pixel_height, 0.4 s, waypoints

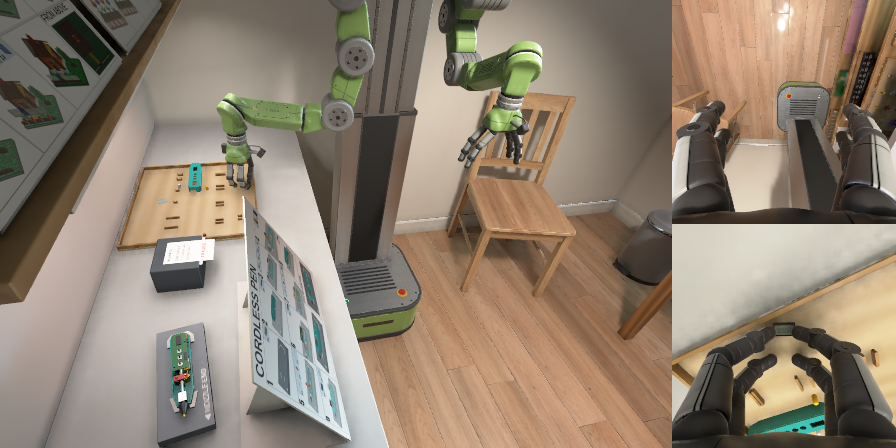R -281 709 1077, 0 100 0, -19 0 -98, 17, tips 19 -17 147, 18 17 147, -18 17 146, -18 -17 146. L 450 495 921, 0 100 0, -98 0 -22, 126, tips 18 74 147, 18 -74 147, -18 -74 147, -18 74 147. Base. Camera 734, 3 63 78, 100 -5 0

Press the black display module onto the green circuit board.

R241182021500500500499t500501500i500499500m500499500r500501500 L488158239 B500500500
